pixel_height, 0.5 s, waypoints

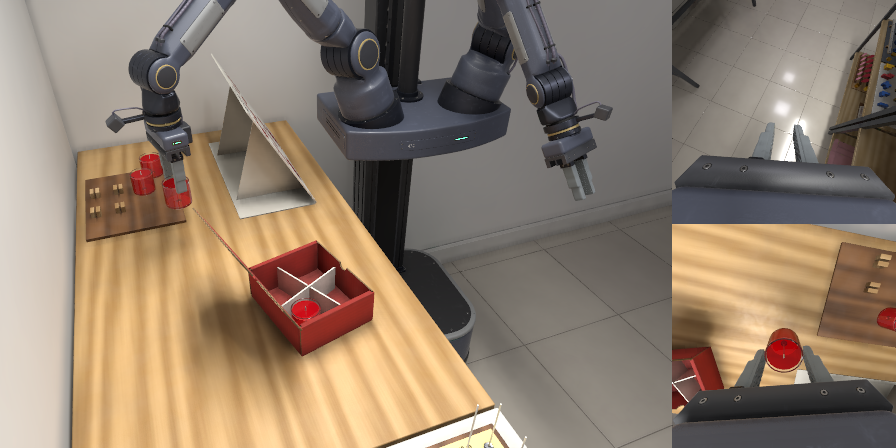R -323 554 939, 0 100 0, -57 0 82, 53. L 510 576 937, 36 82 -44, -78 0 -63, 26. Base. Camera 726, 0 58 82, 100 0 0

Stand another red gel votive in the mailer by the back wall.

R250198182500500500487 L583190150500500500500 B500500500
